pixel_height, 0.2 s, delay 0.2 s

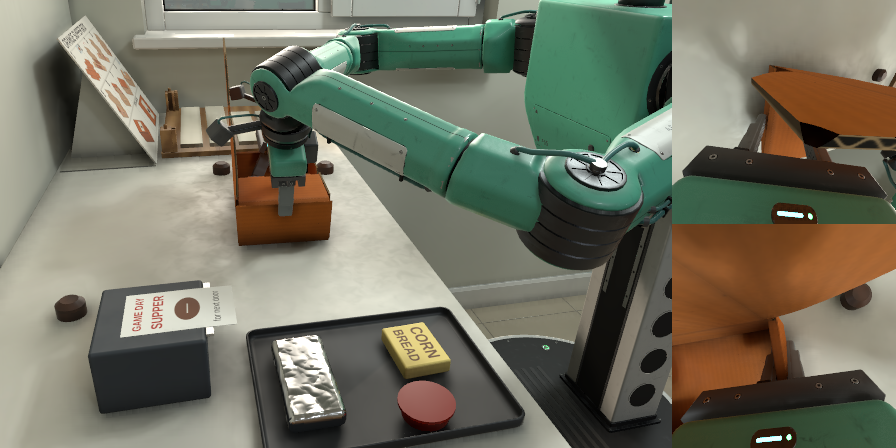R -149 398 1015, -40 91 -7, -19 -1 98, 9. L -74 335 803, -8 90 43, -17 -43 88, 53. Base. Camera 421, 1 43 90, 100 -2 0

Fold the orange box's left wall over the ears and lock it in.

R253186011501500501498 L281195074478500496499 B500500500
